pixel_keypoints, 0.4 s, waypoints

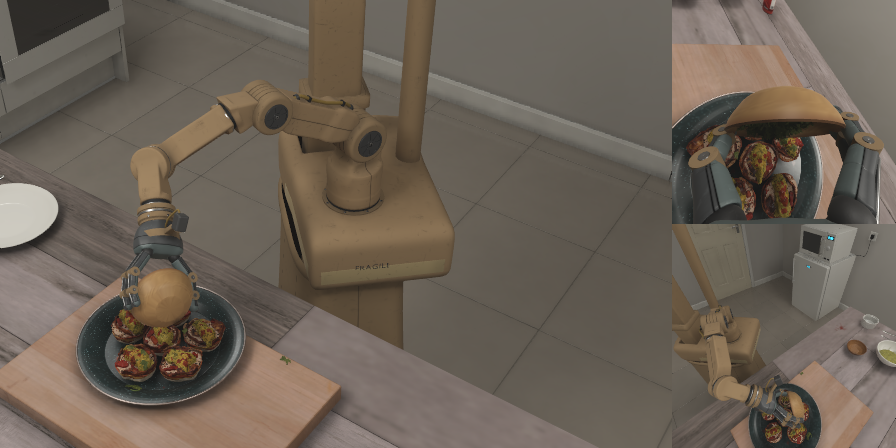R -263 118 1419, 12 94 -32, -79 -11 -61, 88, tips 0 -52 123, 10 49 123, -10 52 123. Camera 2050, 3 -78 -63

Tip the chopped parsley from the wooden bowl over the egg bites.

R317508516353610497295607511t500519502i500487501m500483501
